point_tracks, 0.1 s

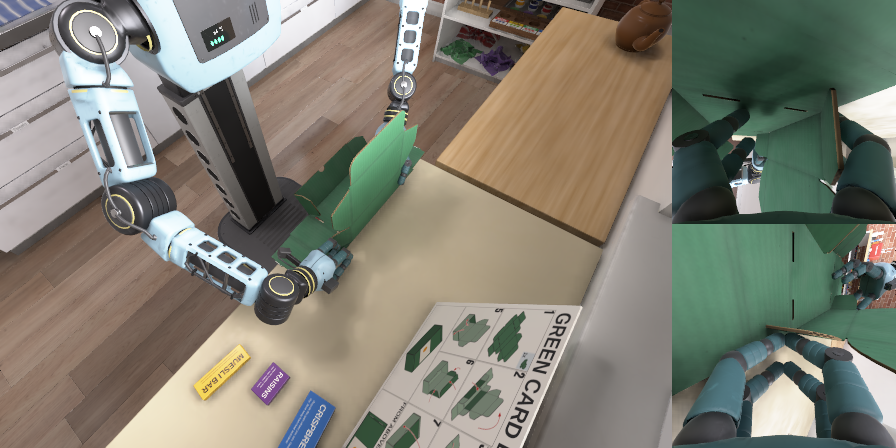R 12 71 756, 53 -27 81, 32 -81 -49, 0, tips 19 -5 130, 19 7 130, -19 6 131, -19 -7 131. L 125 -125 865, -18 97 18, 96 21 -17, 75, tips 18 48 131, 19 -43 129, -19 -42 131, -19 46 131. Base. Camera 1443, -5 -53 -85
0: (309.3, 275.1, 0.659)
1: (338.7, 257.4, 0.761)
2: (341.6, 250.7, 0.751)
3: (0.019, -0.005, 0.130)
4: (0.019, 0.007, 0.130)
5: (-0.019, 0.006, 0.131)
6: (-0.019, -0.007, 0.131)
10: (392.1, 128.6, 0.843)
11: (400.8, 178.7, 0.857)
12: (364.8, 172.0, 0.873)
13: (0.018, 0.048, 0.131)
14: (0.019, -0.043, 0.129)
15: (-0.019, -0.042, 0.131)
16: (-0.019, 0.046, 0.131)
base: (0.000, 0.000, 0.000)

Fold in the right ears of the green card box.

0: (300.7, 259.8, 0.678)
1: (330.3, 244.0, 0.780)
2: (333.1, 237.4, 0.770)
3: (0.019, -0.003, 0.130)
4: (0.019, 0.003, 0.129)
5: (-0.019, 0.000, 0.128)
6: (-0.019, -0.001, 0.128)
10: (389.6, 132.0, 0.855)
11: (396.1, 180.6, 0.869)
12: (366.6, 175.7, 0.885)
13: (0.019, 0.039, 0.131)
14: (0.019, -0.034, 0.131)
15: (-0.019, -0.032, 0.131)
16: (-0.019, 0.033, 0.131)
